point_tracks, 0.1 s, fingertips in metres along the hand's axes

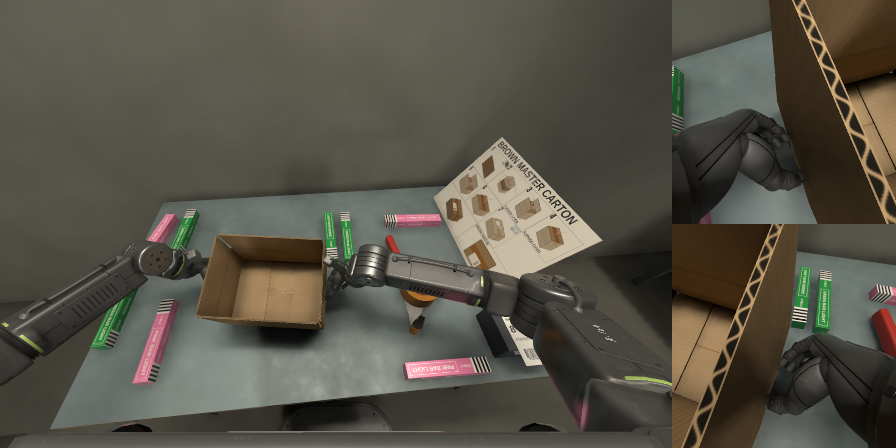R -18 173 654, -51 76 40, 12 -40 91, 40, tips 12 13 104, 18 66 105, 4 65 105, -10 66 102, -23 68 91. L -297 162 663, 48 79 38, 6 41 -91, 41, tips 13 -13 104, 18 -66 105, 3 -66 105, -10 -67 102, -23 -68 92. Base. Head 0 50. Camera 706, 0 -64 -77
0: (352.9, 256.3, 0.607)
1: (326.7, 296.3, 0.627)
2: (329.9, 281.7, 0.682)
3 thumb: (0.012, 0.013, 0.104)
4 index: (0.018, 0.066, 0.105)
5 middle: (0.004, 0.065, 0.105)
6 ring: (-0.010, 0.066, 0.102)
7 little: (-0.023, 0.068, 0.091)
10: (192.4, 250.0, 0.617)
11: (219.6, 291.3, 0.635)
12: (227.6, 276.9, 0.691)
13 thumb: (0.013, -0.013, 0.104)
14 index: (0.018, -0.066, 0.105)
15 middle: (0.003, -0.066, 0.105)
16 ring: (-0.010, -0.067, 0.102)
17 little: (-0.023, -0.068, 0.092)
base: (0.000, 0.000, 0.000)
head: (-0.001, 0.871)

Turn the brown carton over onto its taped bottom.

0: (351.5, 256.3, 0.631)
1: (325.2, 296.9, 0.634)
2: (328.5, 285.6, 0.691)
3 thumb: (0.022, 0.013, 0.104)
4 index: (0.018, 0.067, 0.105)
10: (199.7, 249.7, 0.644)
11: (222.2, 291.7, 0.645)
12: (230.4, 281.2, 0.700)
13 thumb: (0.015, -0.014, 0.105)
14 index: (0.021, -0.062, 0.105)
16 ring: (-0.010, -0.066, 0.102)
17 little: (-0.023, -0.067, 0.092)
